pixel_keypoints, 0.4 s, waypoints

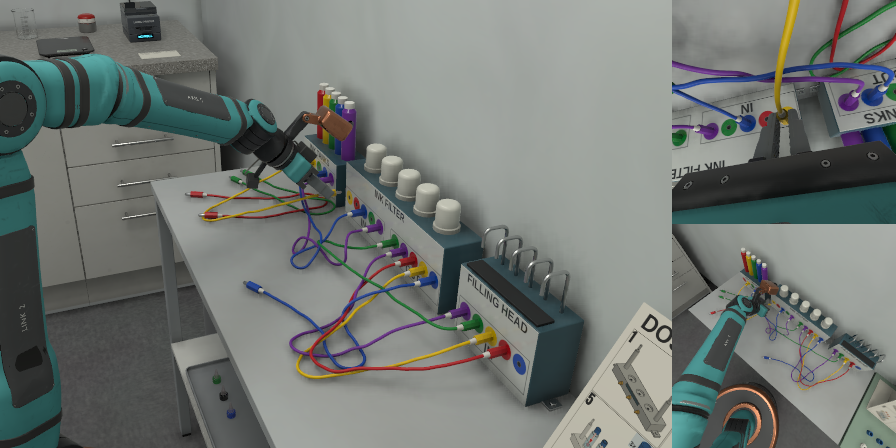R -23 -70 1478, 63 51 58, -38 -44 81, 13. Camera 710, 2 -89 -46

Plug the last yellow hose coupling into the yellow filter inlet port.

R457413505496461512492455504
